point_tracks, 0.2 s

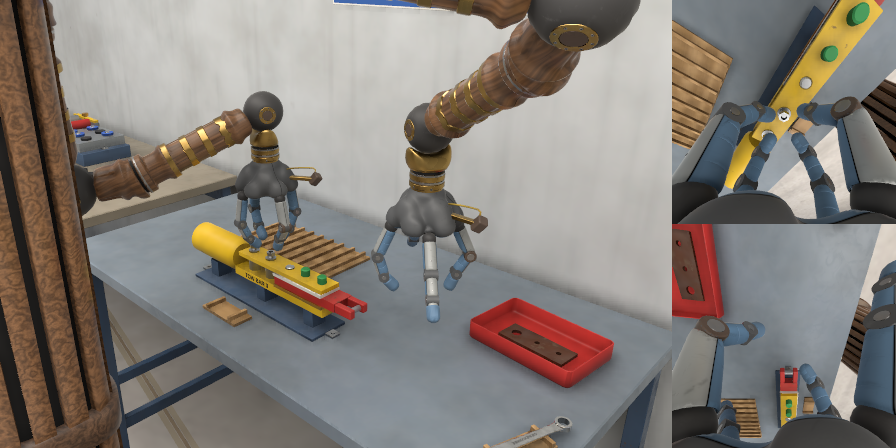R 154 103 1144, 0 92 39, -100 1 0, 79, tips 0 -50 179, 144 0 160, 0 49 179, -144 0 160. L -149 29 1413, 0 92 39, 55 32 -77, 49, tips 0 39 179, 30 0 179, 0 -30 179, -29 0 179. Base. Camera 735, 0 -92 -38
0: (423.8, 218.8, 1.097)
1: (448.0, 280.2, 1.144)
2: (392.8, 280.5, 1.144)
3: (0.000, -0.050, 0.179)
4: (0.144, 0.000, 0.160)
5: (0.000, 0.049, 0.179)
6: (-0.144, 0.000, 0.160)
10: (265.8, 185.1, 1.367)
11: (275.6, 241.4, 1.387)
12: (261.1, 231.0, 1.440)
13: (0.000, 0.039, 0.179)
14: (0.030, 0.000, 0.179)
15: (0.000, -0.030, 0.179)
16: (-0.029, 0.000, 0.179)
base: (0.000, 0.000, 0.000)

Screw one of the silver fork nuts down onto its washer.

0: (423.7, 218.8, 1.097)
1: (448.1, 280.2, 1.144)
2: (392.8, 280.6, 1.144)
4: (0.147, 0.000, 0.156)
5: (0.000, 0.050, 0.179)
6: (-0.146, 0.000, 0.157)
10: (265.4, 184.8, 1.367)
11: (277.8, 238.7, 1.398)
12: (258.3, 233.2, 1.428)
13: (0.000, 0.028, 0.179)
14: (0.026, 0.000, 0.179)
15: (0.000, -0.026, 0.179)
16: (-0.027, 0.000, 0.179)
